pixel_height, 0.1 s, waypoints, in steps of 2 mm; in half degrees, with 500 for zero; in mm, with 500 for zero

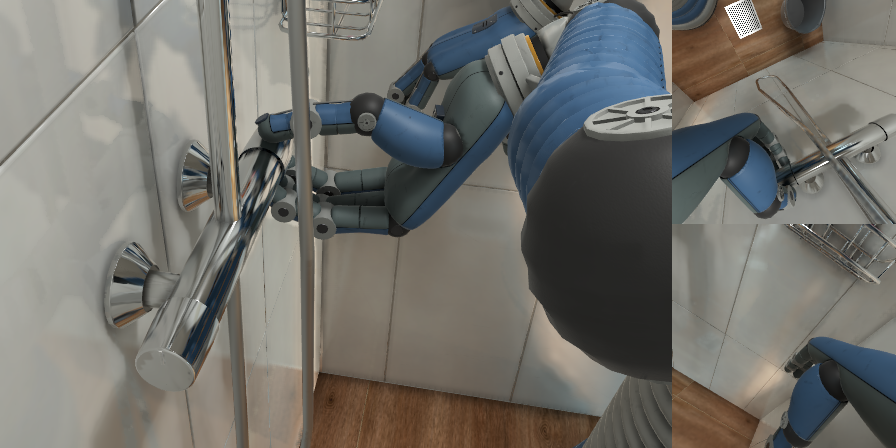R 210 626 1050, 0 100 0, -98 0 18, 154, tips 26 -17 196, 37 167 198, 7 168 200, -22 169 194. L -42 387 604, -100 -10 3, 9 -100 -2, 37, tips 27 -44 197, 37 -107 199, 7 -107 199, -22 -104 194. Camera 1426, 2 61 79, 100 -3 0

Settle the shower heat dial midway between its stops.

R453136400500500500500t500500500i500500500m500500500r500500500 L277154521494499461486t502475493i499513496m500506498r500500500
